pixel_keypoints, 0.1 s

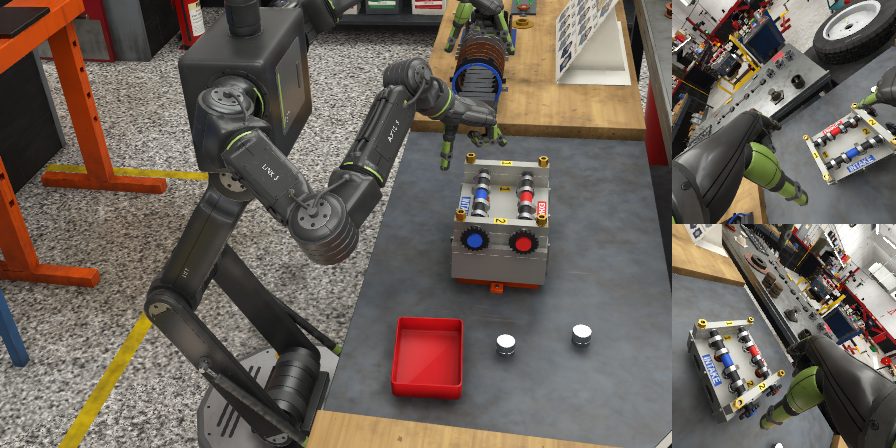R 251 -130 1436, 22 78 58, 91 -38 16, 72, tips 15 -12 123, 15 106 124, 6 43 74, -10 40 66, -21 39 60. L 277 -340 1523, 7 82 57, -97 -7 22, 72, tips 15 12 123, 15 -106 124, 6 -44 75, -10 -40 66, -21 -39 60. Base. Camera 1026, -7 -82 -57

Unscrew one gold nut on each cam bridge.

R626317510606413508649396509t500500500i500500500m500500500r500500500l500500500 L644147500618235500666236500t500500500i500500500m500500499r500500500l500500500 B500500500
